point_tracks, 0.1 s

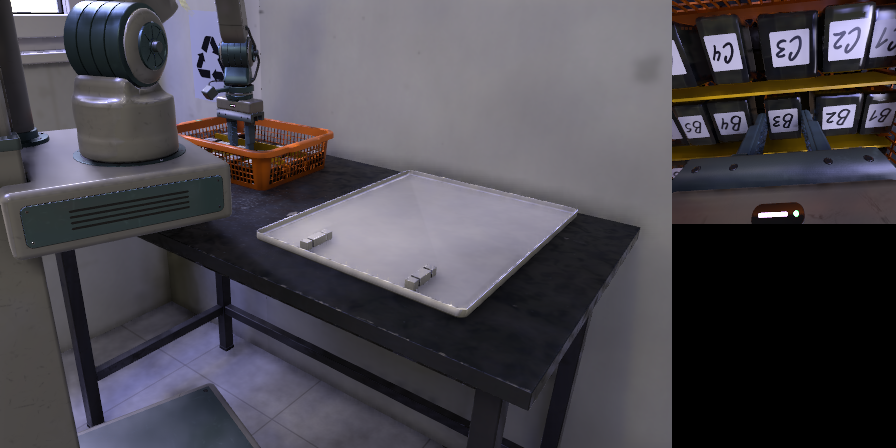R -229 -185 1313, -2 92 39, -82 -24 51, 41. Base. Camera 379, 3 -92 -38
0: (238.5, 97.4, 1.267)
1: (250.3, 149.4, 1.298)
2: (231.7, 145.2, 1.329)
base: (0.000, 0.000, 0.000)

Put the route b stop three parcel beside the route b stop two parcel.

0: (238.5, 97.4, 1.267)
1: (252.5, 149.8, 1.294)
2: (229.5, 144.7, 1.333)
